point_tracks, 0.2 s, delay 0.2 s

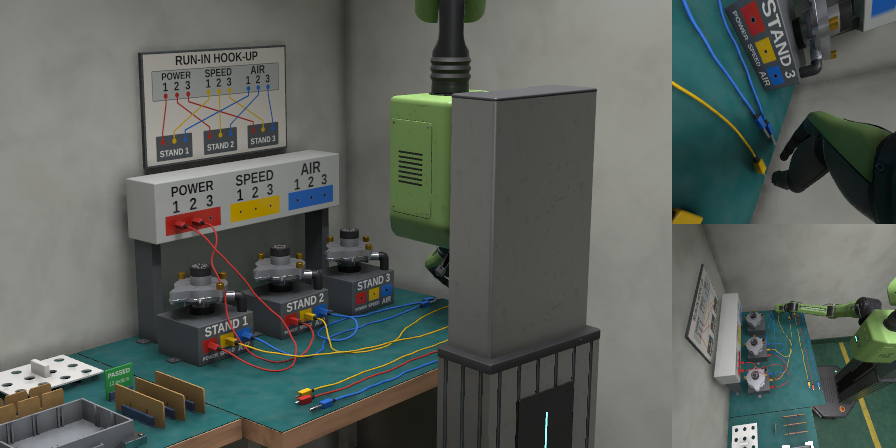R 279 145 2516, 49 67 56, -64 -17 75, 9, tips 16 29 125, 15 64 126, 6 43 74, -10 40 66. Base. Camera 733, -1 -98 -21
0: (430.8, 251.0, 2.449)
1: (457.4, 285.5, 2.505)
2: (448.5, 282.9, 2.527)
3: (0.016, 0.029, 0.125)
4: (0.015, 0.064, 0.126)
5: (0.006, 0.043, 0.074)
6: (-0.010, 0.040, 0.066)
base: (0.000, 0.000, 0.000)

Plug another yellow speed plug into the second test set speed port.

0: (430.8, 254.9, 2.453)
1: (457.2, 289.4, 2.510)
2: (448.4, 286.9, 2.531)
3: (0.015, 0.030, 0.125)
4: (0.014, 0.064, 0.126)
